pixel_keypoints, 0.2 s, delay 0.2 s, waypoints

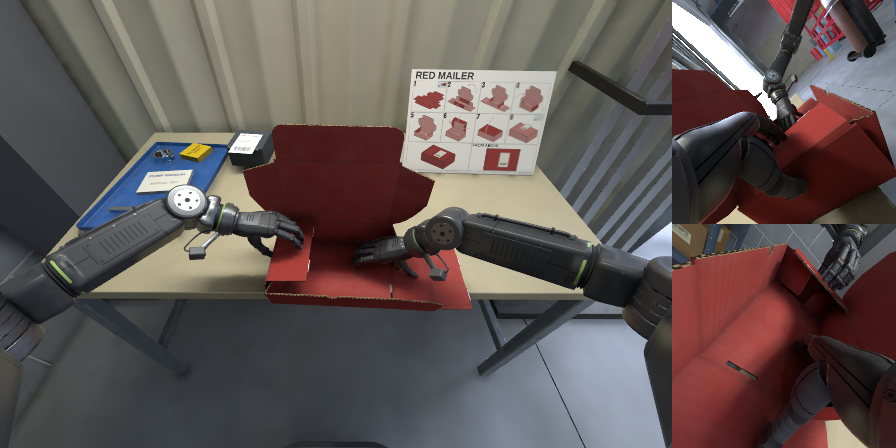R 112 114 654, 0 65 76, -97 -18 15, 81, tips 12 -31 89, 17 110 90, 4 111 91, -10 111 88, -26 105 70. L -113 54 597, 42 59 69, -91 31 29, 58, tips 13 -7 105, 18 -76 105, 4 -79 105, -11 -72 102, -23 -71 91. Base. Head 0 47. Camera 1335, 0 -68 -73

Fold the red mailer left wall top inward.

R554525504568577503525564503t500501500i500500500m500496501r500500500l500500500 L413487511435544506460531515t499494500i500507500m499504500r500503500l500500500 B500500501 E499500
